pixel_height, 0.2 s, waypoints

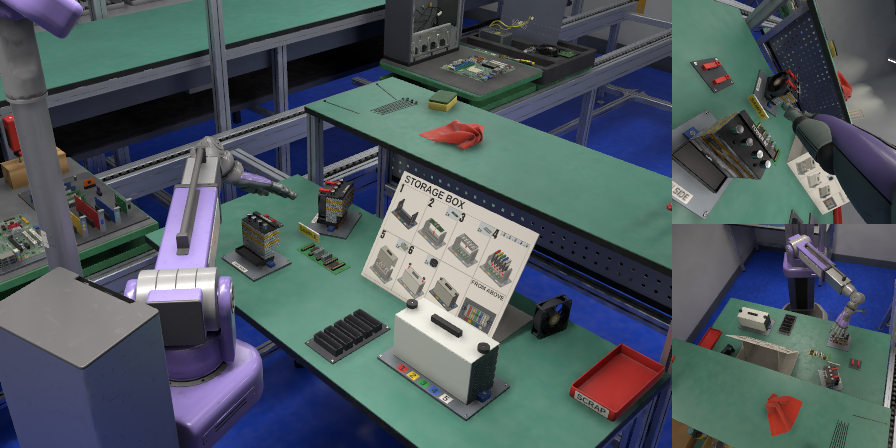R -189 1004 1708, 27 91 -31, 74 1 67, 24, tips 59 103 74, 26 139 94, 4 145 102, -17 139 95, -40 116 85. Base. Camera 1165, 0 52 86, 100 0 0

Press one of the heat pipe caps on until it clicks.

R264215159505500500502t496501502i500502498m500505495r500502498l500503496
